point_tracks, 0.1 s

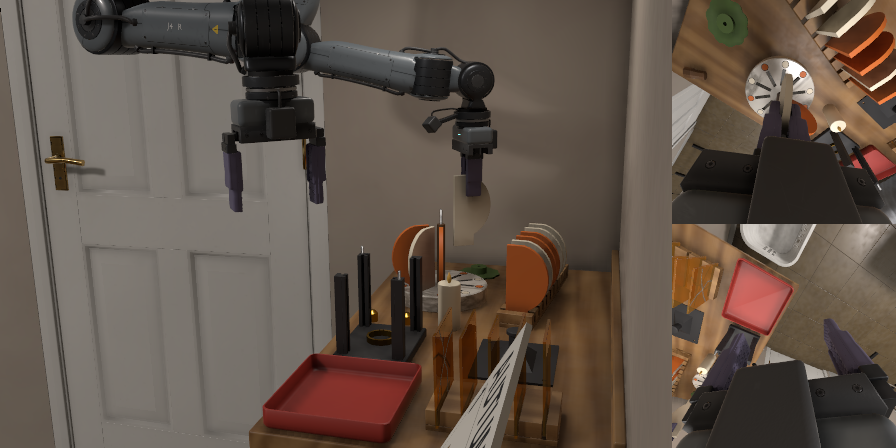R -75 -34 990, 3 97 23, -94 11 -33, 94. L 263 -68 1527, 3 97 23, 18 22 -96, 12. Base. Camera 1310, -3 -97 -23
0: (270.9, 99.9, 0.963)
1: (318.5, 191.7, 1.009)
2: (231.3, 200.4, 0.971)
10: (471.0, 126.2, 1.500)
11: (473.3, 189.5, 1.512)
12: (467.7, 186.6, 1.542)
base: (0.000, 0.000, 0.000)

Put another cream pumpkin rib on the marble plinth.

0: (270.8, 99.9, 0.963)
1: (318.4, 191.7, 1.009)
2: (231.3, 200.4, 0.971)
10: (470.7, 148.6, 1.510)
11: (472.2, 210.6, 1.528)
12: (468.7, 208.6, 1.547)
